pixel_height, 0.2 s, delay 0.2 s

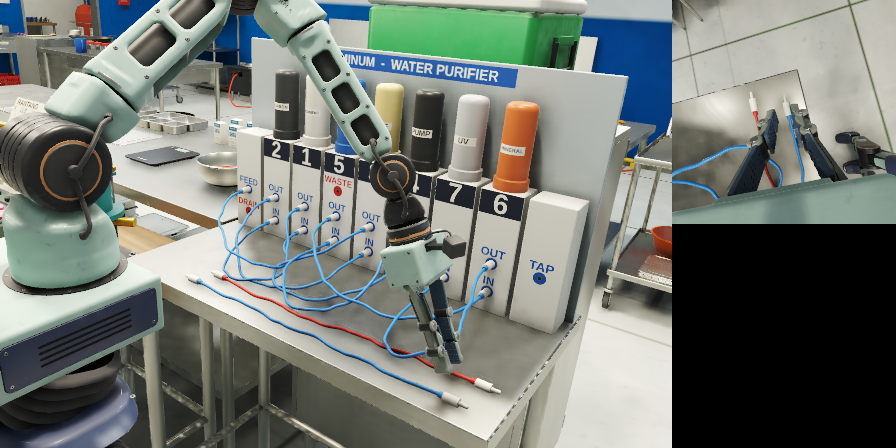R 188 485 736, 34 91 -25, -60 0 -80, 23. Base. Camera 563, 2 36 93, 100 -5 0

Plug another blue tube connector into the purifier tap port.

R444363064500501500500 B500500500
